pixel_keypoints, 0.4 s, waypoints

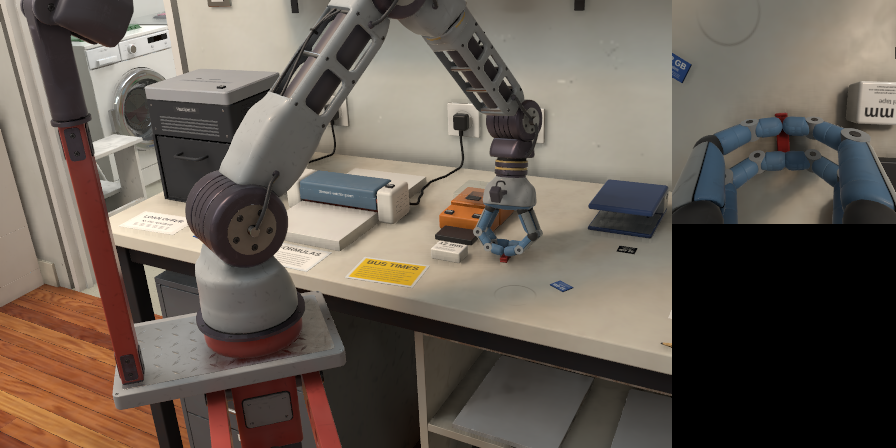R 320 58 1384, -2 99 16, -87 -10 49, 0, tips 18 -9 129, 18 7 130, -18 7 123, -18 -5 123. Base. Camera 633, -9 -91 -39

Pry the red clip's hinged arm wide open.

R671468504669563497659562497t500502499i500494496m500493504r500506504 B500500500
